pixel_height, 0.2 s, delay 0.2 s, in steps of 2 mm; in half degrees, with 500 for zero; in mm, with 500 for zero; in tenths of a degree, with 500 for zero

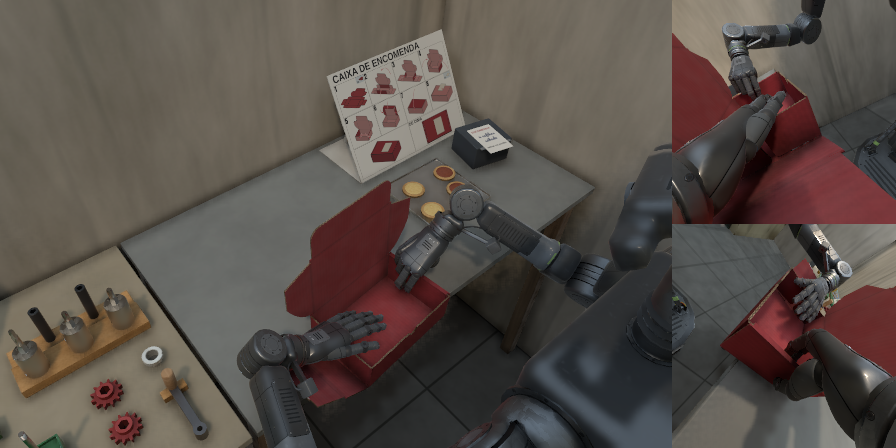R 163 960 771, -22 97 10, -69 -9 -72, 14, tips 13 30 125, 23 58 124, 6 59 124, -10 44 56, -21 41 53. L 28 988 588, 39 92 7, -70 35 -62, 30, tips 57 -103 74, 27 -143 96, 4 -153 102, -17 -145 97, -40 -123 85. Base. Camera 1838, 0 71 71, 100 0 0

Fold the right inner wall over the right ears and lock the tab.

R411288429497500498486t502509498i500500500m500500500r500499502l501500500 L349363424499500500501t499500500i500500500m500500500r500500500l500500500
